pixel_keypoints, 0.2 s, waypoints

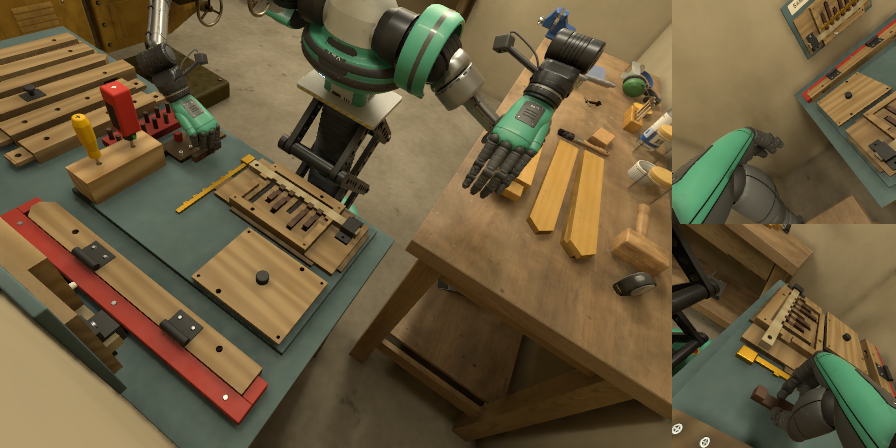R -330 -200 904, -17 56 81, 80 56 -22, 2, tips 15 35 124, 16 59 125, 7 45 62, -10 42 56, -22 41 51. L 266 -103 642, -21 60 77, 54 -58 61, 96, tips 15 12 123, 21 -106 124, 4 -106 125, -13 -107 122, -28 -104 102. Base. Camera 1515, 21 -61 -77

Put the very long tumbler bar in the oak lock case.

R385336476387391478392396480t501511496i502489496m500500500r500499501l500500500 L683333500651394500633439500 B500500500
